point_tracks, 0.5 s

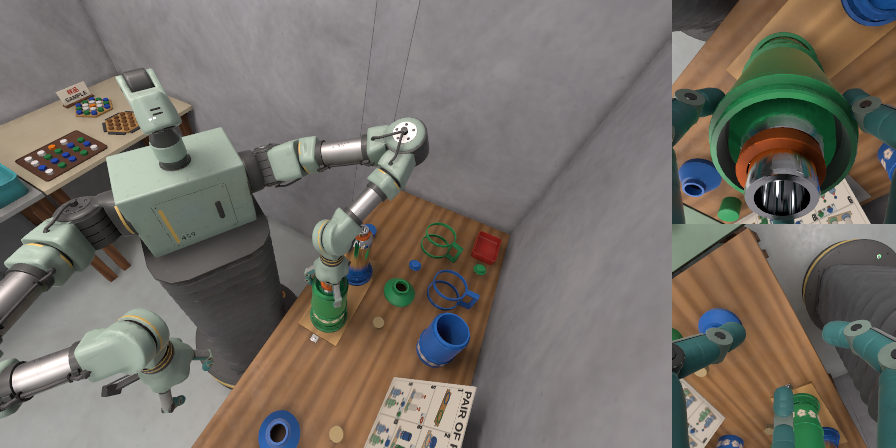R -323 328 656, -5 63 78, -3 -78 63, 68, tips 0 -42 147, 36 21 147, -36 21 147. L -17 179 890, -4 63 78, 68 -55 48, 98, tips 0 56 147, 49 -28 147, -49 -29 147. Base. Camera 1025, 4 -63 -78
0: (162.7, 360.3, 0.563)
1: (178.7, 399.1, 0.629)
2: (190.0, 354.4, 0.683)
3: (0.000, -0.042, 0.147)
4: (0.036, 0.021, 0.147)
5: (-0.036, 0.021, 0.147)
10: (330.4, 262.8, 0.797)
11: (342.8, 271.8, 0.918)
12: (315.0, 298.2, 0.862)
13: (0.000, 0.056, 0.147)
14: (0.049, -0.028, 0.147)
15: (-0.049, -0.029, 0.147)
base: (0.000, 0.000, 0.000)

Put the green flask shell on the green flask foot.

0: (162.7, 360.2, 0.563)
1: (178.7, 399.0, 0.629)
2: (189.9, 354.3, 0.684)
4: (0.037, 0.021, 0.147)
5: (-0.037, 0.021, 0.147)
10: (330.4, 262.6, 0.796)
11: (343.5, 270.9, 0.920)
12: (314.0, 298.9, 0.859)
13: (0.000, 0.061, 0.147)
14: (0.053, -0.030, 0.147)
15: (-0.053, -0.031, 0.147)
